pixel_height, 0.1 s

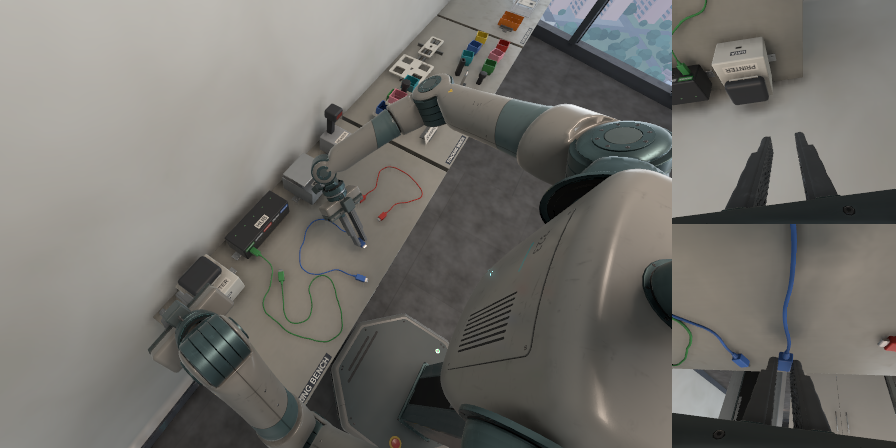R 116 882 424, 46 74 -49, 73 0 68, 17. L -291 625 147, -59 71 39, -55 0 -84, 30. Base. Camera 935, 4 88 48, 100 -4 0

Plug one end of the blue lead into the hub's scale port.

R354236057499526501483 L174305310 B500500500
